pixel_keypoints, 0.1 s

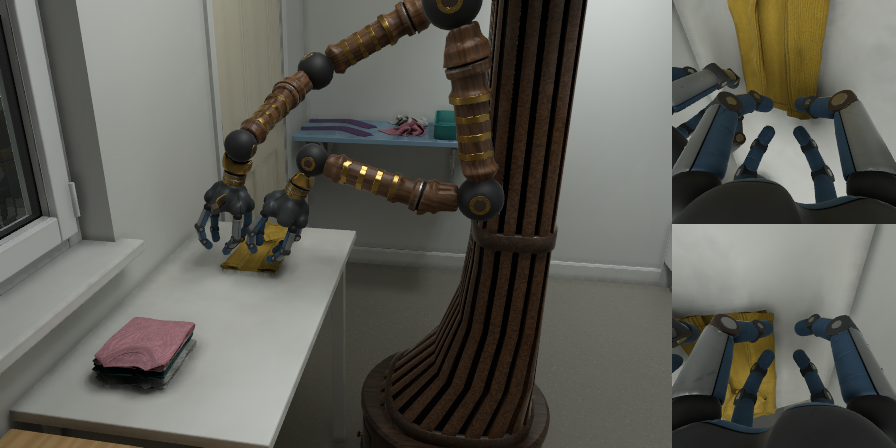R -312 50 1603, -25 88 40, -53 -47 70, 50, tips 0 -35 179, 35 0 179, 0 34 179, -35 0 179. L -187 65 1567, -46 79 41, 75 9 65, 49, tips 0 34 179, 34 0 179, 0 -34 179, -35 0 178. Base. Camera 1521, -1 -92 -38

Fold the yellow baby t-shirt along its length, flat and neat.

R391472493387539495378522491t500500500i500500500m500500500r500500500 L447480499438535497420533501t500500500i500500500m500500500r500500500 B500500500
